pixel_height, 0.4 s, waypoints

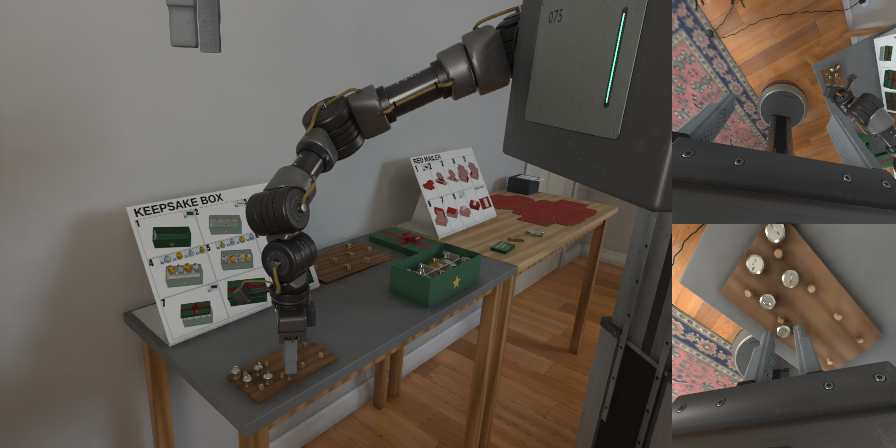R -71 505 732, 0 100 0, -18 0 98, 24. L -126 -28 459, -1 100 0, -8 0 100, 110. Base. Camera 546, 1 31 95, 100 -3 0

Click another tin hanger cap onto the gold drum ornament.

R289369022499500500500 L198036573500500500500 B500501500
